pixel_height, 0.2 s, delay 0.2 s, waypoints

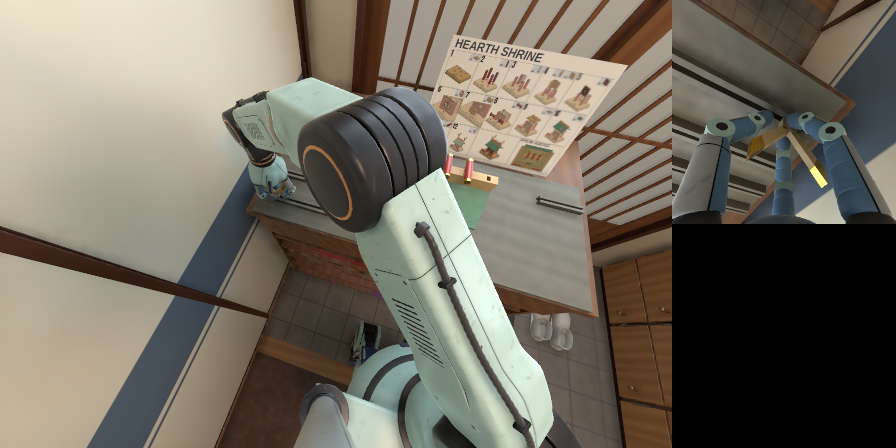R -169 597 373, 0 100 -1, -95 0 30, 18, tips 0 -23 147, 12 6 148, -14 7 149. Base. Camera 641, 0 91 42, 100 0 0

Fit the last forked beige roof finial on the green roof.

R288184097500516500485t500499500i496499499m504499498 B500501500
